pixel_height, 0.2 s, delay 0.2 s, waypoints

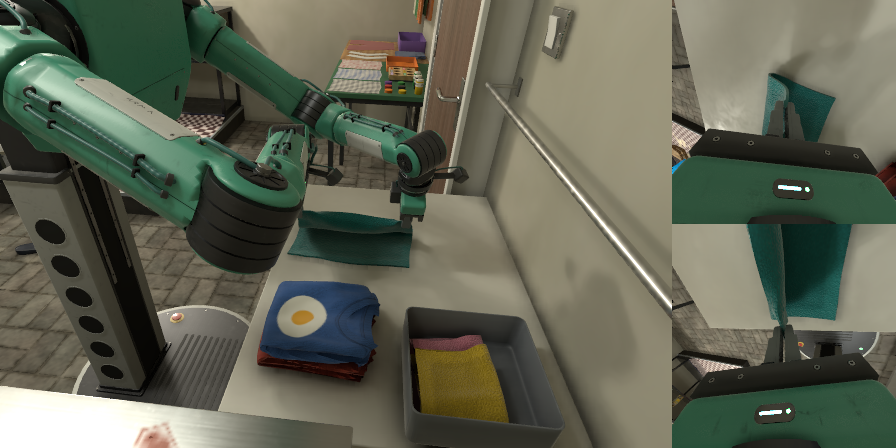R -75 488 794, 3 94 35, -10 35 -93, 4. L 172 488 761, 4 94 35, -10 35 -93, 4. Base. Camera 571, 1 55 84, 100 -3 0

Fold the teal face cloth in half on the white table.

R294225062507500499496 L404236062507500499496 B500500500
